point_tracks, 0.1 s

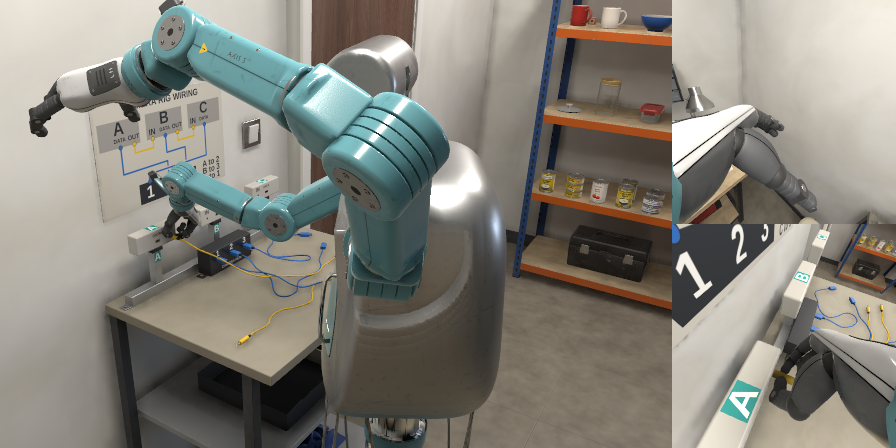R -437 42 1687, -54 79 29, 54 6 84, 2, tips 19 34 106, 18 57 109, 6 45 62. L -331 -141 844, -37 31 88, 89 -15 43, 96, tips 15 12 123, 21 -106 124, 4 -106 125. Base. Camera 860, 2 -92 -39
0: (192.8, 202.8, 1.652)
1: (168.3, 238.4, 1.678)
2: (174.5, 238.7, 1.697)
3: (0.019, 0.034, 0.106)
4: (0.018, 0.057, 0.109)
5: (0.006, 0.045, 0.062)
10: (90.0, 70.6, 0.739)
11: (132.3, 114.3, 0.869)
12: (40.3, 121.0, 0.820)
13: (0.015, 0.012, 0.123)
14: (0.021, -0.106, 0.124)
15: (0.004, -0.106, 0.125)
base: (0.000, 0.000, 0.000)

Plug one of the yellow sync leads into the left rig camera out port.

0: (192.8, 202.9, 1.651)
1: (167.8, 238.5, 1.676)
2: (175.0, 238.9, 1.697)
3: (0.020, 0.031, 0.106)
4: (0.018, 0.060, 0.108)
5: (0.006, 0.045, 0.063)
10: (89.7, 70.7, 0.739)
11: (132.0, 114.4, 0.869)
12: (40.1, 121.1, 0.820)
